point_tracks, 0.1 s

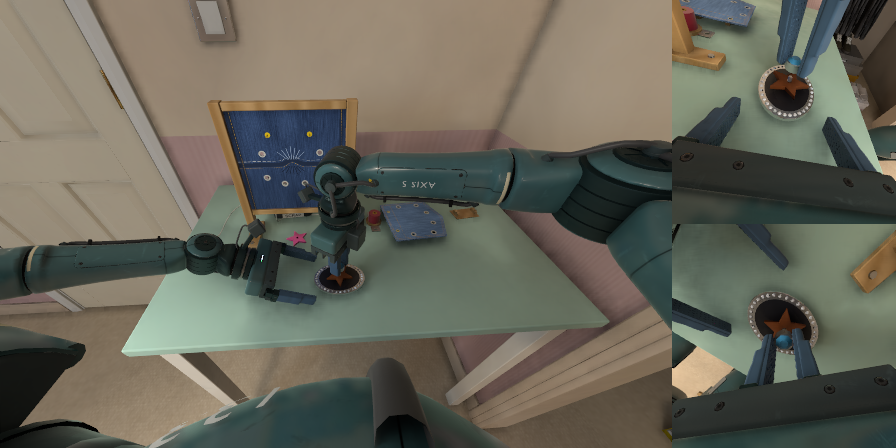R 7 82 475, 1 75 66, 51 -57 64, 21. L -55 112 498, 92 27 30, 5 66 -75, 98. Base. Camera 432, 0 -75 -66
0: (338.4, 218.3, 0.396)
1: (333.2, 270.3, 0.462)
2: (343.4, 256.6, 0.488)
10: (251.7, 263.2, 0.462)
11: (308.2, 300.6, 0.454)
12: (309.9, 254.4, 0.543)
base: (0.000, 0.000, 0.000)

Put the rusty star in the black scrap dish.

0: (338.4, 215.2, 0.391)
1: (336.0, 264.6, 0.464)
2: (340.9, 257.9, 0.477)
10: (251.7, 263.2, 0.463)
11: (308.1, 300.7, 0.454)
12: (310.0, 254.5, 0.543)
